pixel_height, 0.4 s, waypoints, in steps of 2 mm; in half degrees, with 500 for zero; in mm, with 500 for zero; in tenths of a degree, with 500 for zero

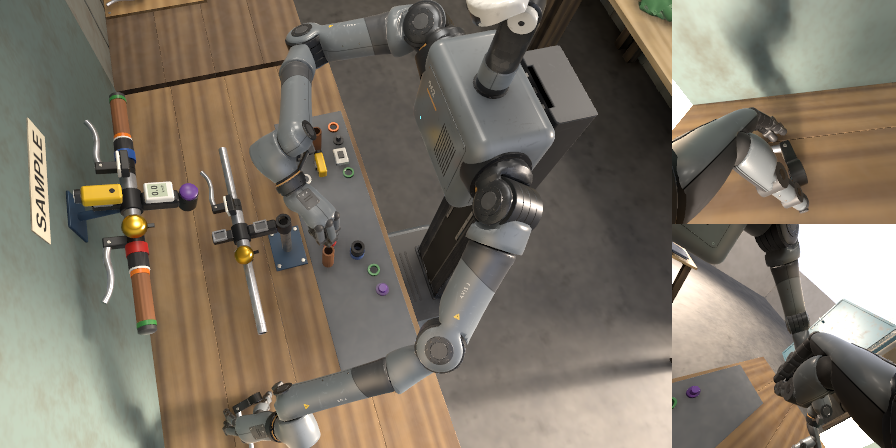R 16 1030 431, 19 93 -32, 66 -36 -66, 0, tips 17 40 123, 24 51 125, 6 50 124, -13 41 61. L -171 1329 104, -17 86 48, 89 -8 46, 90, tips 16 7 124, 28 -100 125, 6 -101 125, -13 -41 66. Base. Camera 2210, 3 91 41, 100 -3 0

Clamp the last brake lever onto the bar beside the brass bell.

R327235590t501502500i500499500m500500500r500500500 L247407447487502492499t500499500i500500500m500500500r500500500 B500500500
